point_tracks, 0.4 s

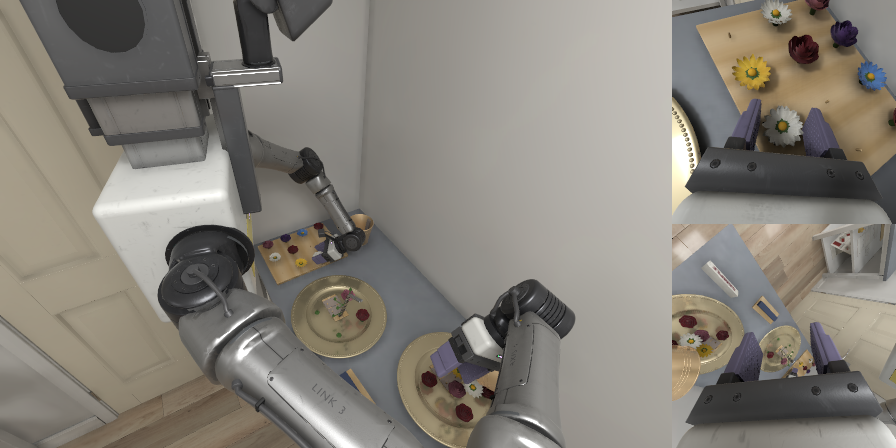R 208 253 571, -56 69 45, -81 -38 -44, 60. L -71 121 1288, -81 37 46, 13 -65 75, 53. Base. Camera 975, 0 -75 -66
0: (507.2, 329.1, 0.517)
1: (467.1, 370.1, 0.588)
2: (437.3, 361.8, 0.553)
10: (341.8, 243.0, 1.233)
11: (318.7, 246.8, 1.316)
12: (315.7, 260.0, 1.261)
base: (0.000, 0.000, 0.000)

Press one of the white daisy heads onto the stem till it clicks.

10: (341.9, 243.0, 1.233)
11: (318.5, 247.8, 1.311)
12: (316.0, 258.9, 1.266)
